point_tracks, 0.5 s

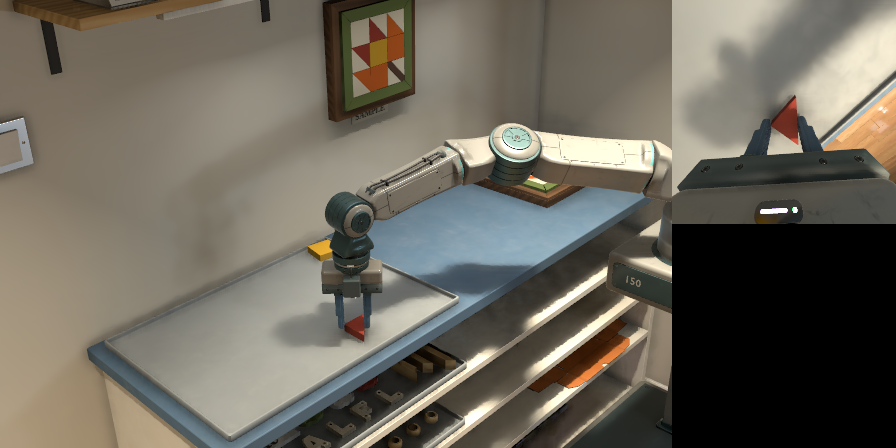R 35 184 1624, 5 90 44, 100 -2 -6, 38. Base. Camera 918, -5 -90 -44
0: (350.7, 264.5, 1.571)
1: (338.0, 319.8, 1.626)
2: (368.3, 319.4, 1.622)
base: (0.000, 0.000, 0.000)

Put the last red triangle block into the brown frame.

0: (368.2, 227.7, 1.599)
1: (356.3, 282.8, 1.655)
2: (384.4, 283.2, 1.648)
